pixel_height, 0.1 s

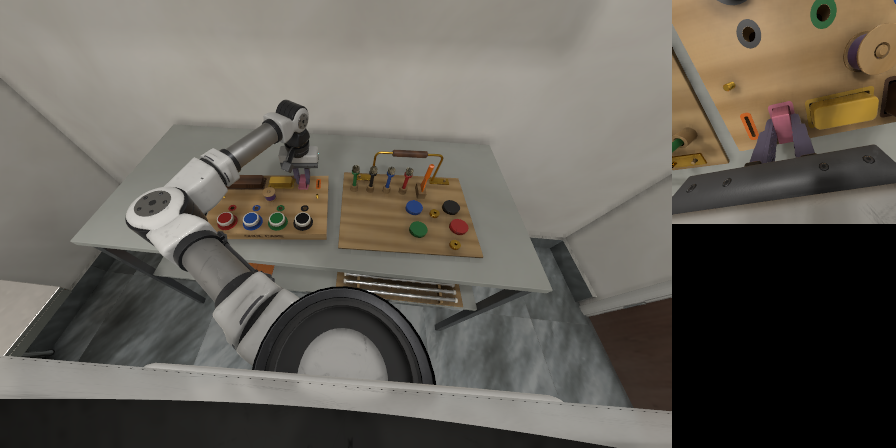R -110 539 542, 0 100 2, -100 0 1, 21. Base. Head 4 56. Camera 594, 0 83 56, 100 0 0

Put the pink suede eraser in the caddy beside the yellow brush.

R302179056500500500515 B500500500
